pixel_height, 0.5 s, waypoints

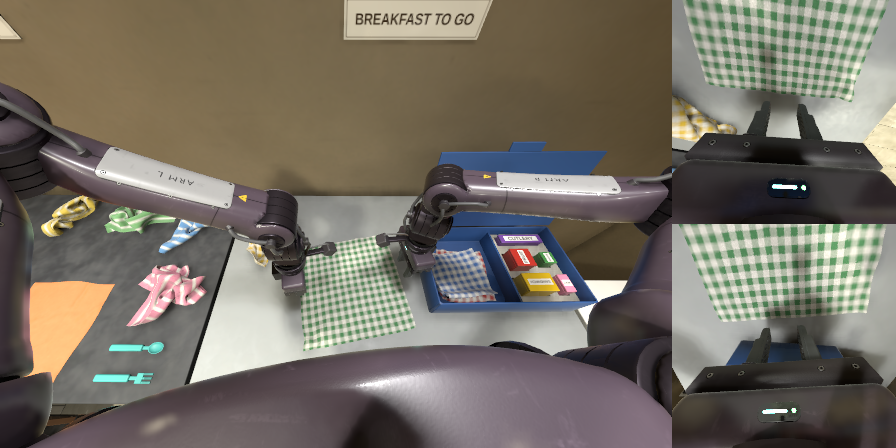R 189 570 270, 0 100 0, -17 1 99, 38. L -97 571 220, 0 100 0, 17 0 -98, 38. Base. Head -8 54. Camera 669, 0 81 59, 100 0 0

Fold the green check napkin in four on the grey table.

R398267046501499500500 L300284046500499500500 B500500500
